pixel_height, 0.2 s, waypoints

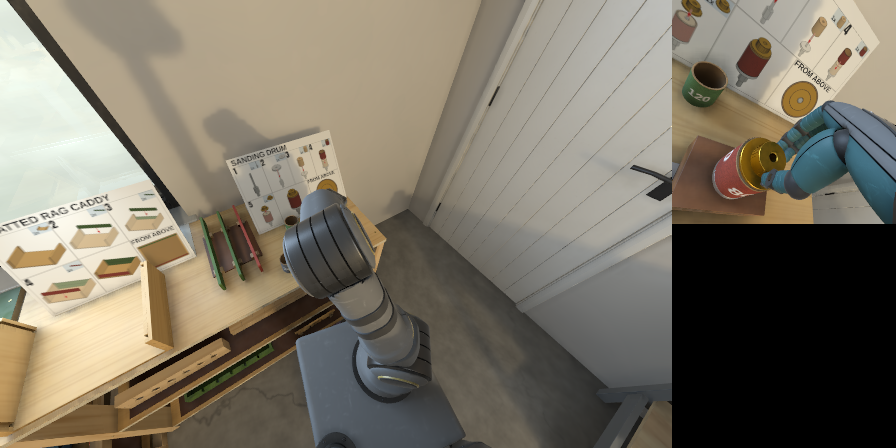R -36 586 504, 0 100 1, -12 -1 99, 20, tips 10 18 104, 14 53 105, 3 49 104. Base. Camera 726, 0 77 64, 100 0 0

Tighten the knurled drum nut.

R324220140499508500485t510537484i503479491m501488494 B500500500
